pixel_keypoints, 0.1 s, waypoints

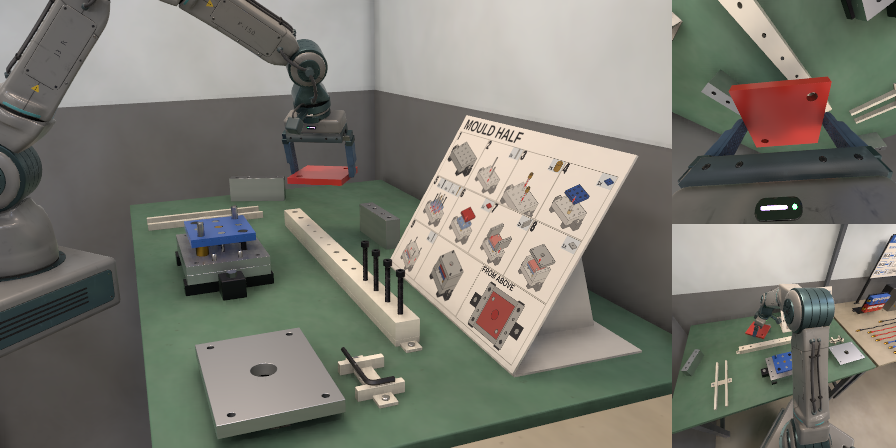R -26 -110 1278, 13 80 59, -96 -6 28, 110. Base. Camera 1263, -3 -96 -29

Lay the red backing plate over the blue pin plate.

R438346434475430453411432424 B500500500
